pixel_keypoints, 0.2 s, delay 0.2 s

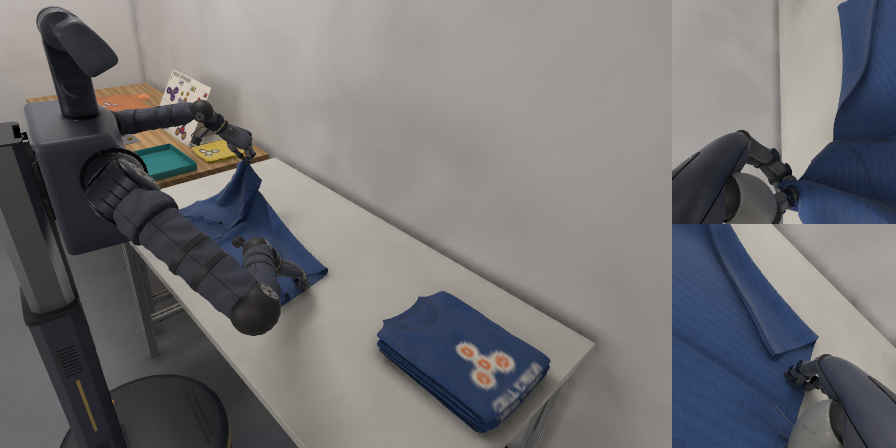R -150 194 1311, -6 86 50, 65 -35 68, 96, tips 15 -12 123, 21 106 124, 4 108 125, -13 107 122, -28 104 102. L -320 -229 1612, 9 52 85, -96 -20 22, 0, tips 17 -44 122, 22 -57 125, 8 -53 123, -10 -43 56, -22 -42 51. Base. Camera 876, 5 -85 -52

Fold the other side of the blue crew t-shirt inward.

R444554490428619491459593489t500500500i500500500m500498500r500500500l500500500 L400367500t502474486i498517493m497512494r500501500l501501500 B500500500
